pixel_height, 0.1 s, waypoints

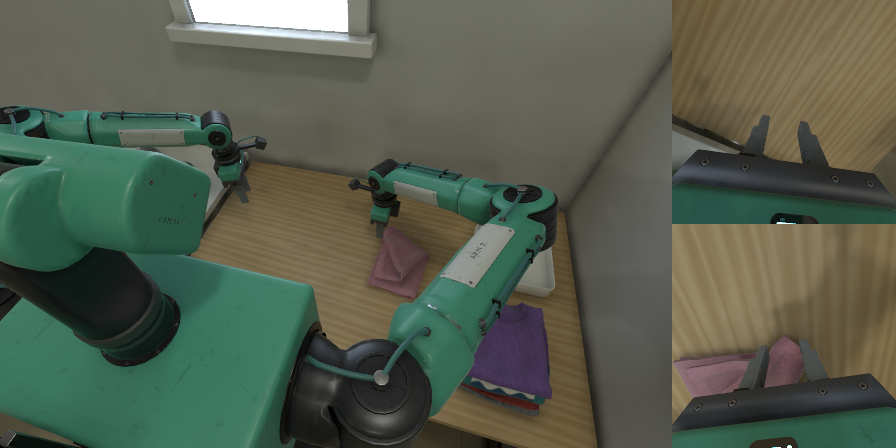R 94 830 667, 0 100 -1, 31 0 95, 41. L -294 698 703, 9 99 -4, 6 -5 -100, 38. Base. Camera 871, -4 77 64, 100 5 0

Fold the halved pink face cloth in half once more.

R380231022500501500500 L244192174 B500500500
